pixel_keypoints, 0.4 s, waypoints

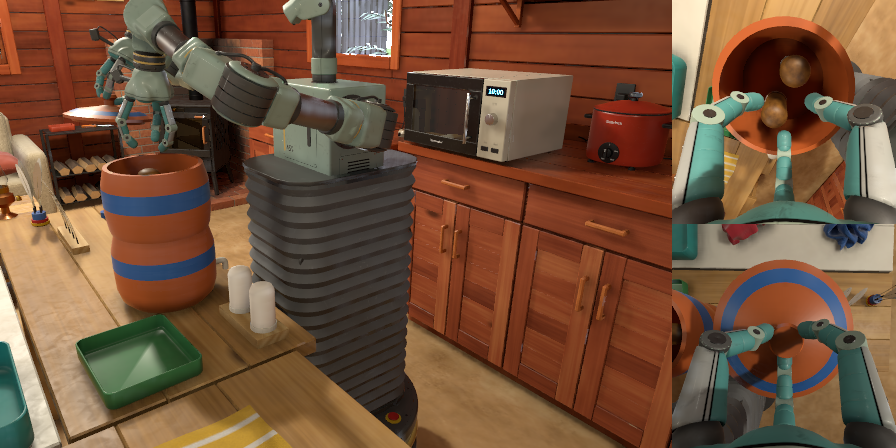R -568 -321 1290, -43 90 -2, -20 -8 98, 28, tips 0 -21 145, 21 13 146, -17 11 145. L -391 -176 1085, -15 89 43, -3 -44 90, 51, tips 0 34 147, 29 -16 147, -29 -16 147. Base. Camera 579, 0 -94 -35

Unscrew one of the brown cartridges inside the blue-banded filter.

R296243498273304504276308492t500528483i460478468m536479470 L314288499321366502310382496t500501500i500500500m500500500 B500500500
